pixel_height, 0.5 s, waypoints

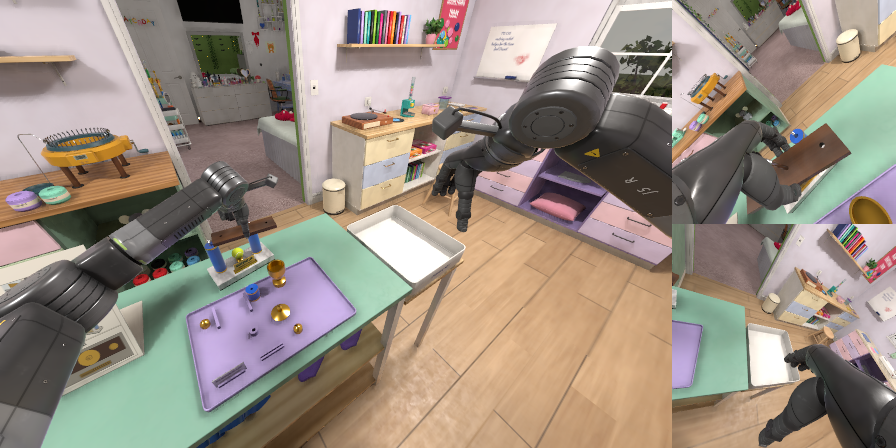R 213 240 368, 0 100 0, 1 0 100, 96, tips 15 -12 123, 21 106 124, 4 106 125, -13 107 122, -28 104 102. L -272 427 541, 0 100 -1, 48 0 -88, 46, tips 15 -13 124, 24 -74 125, 6 -74 125, -10 -42 56, -22 -41 51. Base. Head 0 37. Camera 620, 0 61 79, 100 0 0

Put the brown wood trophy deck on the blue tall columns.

R448205380 L227223183501471500485t502470494i498515497m499515496r500500500l500500500 B500500500
